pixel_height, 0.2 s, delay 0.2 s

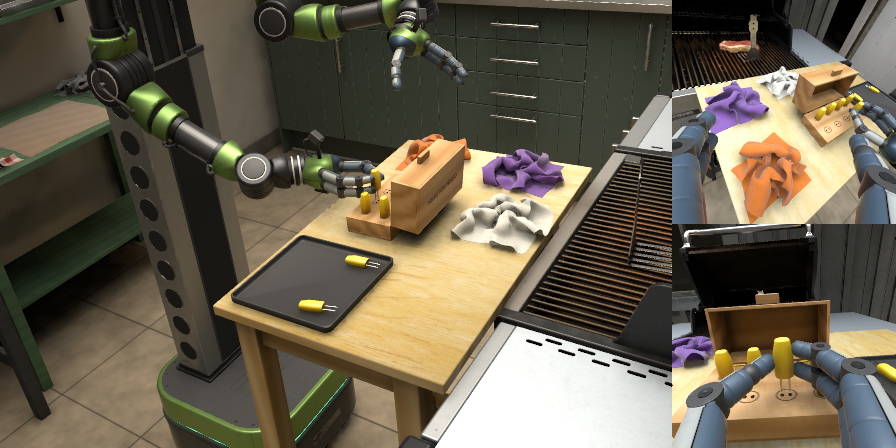R -1 609 1181, 84 0 -55, -55 -3 -84, 15, tips 0 -17 145, 12 15 146, -12 15 146. L 136 510 1413, 26 50 -83, -93 -12 -36, 126, tips 0 75 145, 12 -74 147, -12 -74 147. Base. Camera 687, -6 51 86, 99 11 0

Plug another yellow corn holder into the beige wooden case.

R371181074500500500485t500509496i500493498m500493498 L428079177500500500500 B500500500
